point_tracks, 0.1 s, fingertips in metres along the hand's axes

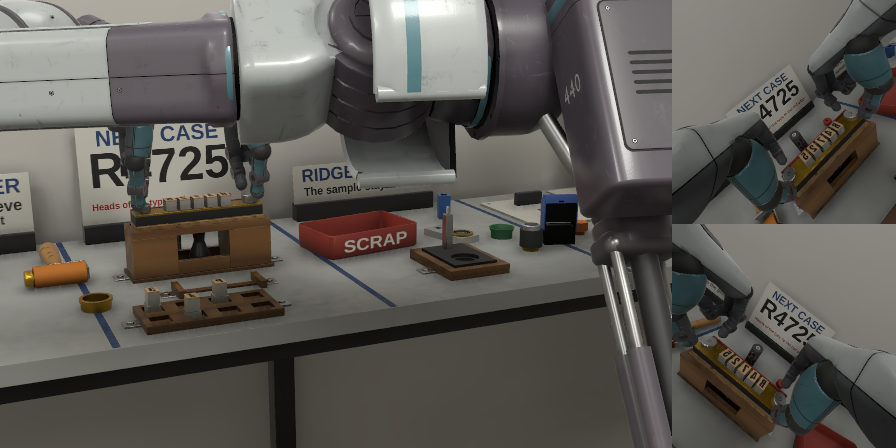R -133 -65 1552, -1 96 29, -51 -25 82, 17, tips 22 32 153, 22 85 155, 9 54 93. L -291 -47 1491, 2 95 31, 12 30 -95, 18, tips 21 -31 153, 23 -83 155, 9 -54 92. Base. Camera 1240, -1 -97 -24
0: (247.3, 103.4, 1.518)
1: (253.8, 183.3, 1.537)
2: (243.1, 178.0, 1.568)
3 thumb: (0.022, 0.032, 0.153)
4 index: (0.022, 0.085, 0.155)
5 middle: (0.009, 0.054, 0.093)
10: (131.4, 111.3, 1.454)
11: (137.3, 194.7, 1.473)
12: (139.0, 187.8, 1.508)
13 thumb: (0.021, -0.031, 0.153)
14 index: (0.023, -0.083, 0.155)
15 middle: (0.009, -0.054, 0.092)
base: (0.000, 0.000, 0.000)

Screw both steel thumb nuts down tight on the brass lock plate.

0: (249.7, 103.7, 1.522)
1: (257.2, 183.1, 1.543)
2: (241.4, 179.2, 1.565)
3 thumb: (0.021, 0.033, 0.153)
4 index: (0.022, 0.083, 0.155)
10: (134.1, 111.1, 1.456)
11: (141.3, 194.0, 1.477)
12: (135.4, 188.1, 1.507)
13 thumb: (0.021, -0.034, 0.153)
14 index: (0.023, -0.083, 0.154)
15 middle: (0.009, -0.054, 0.093)
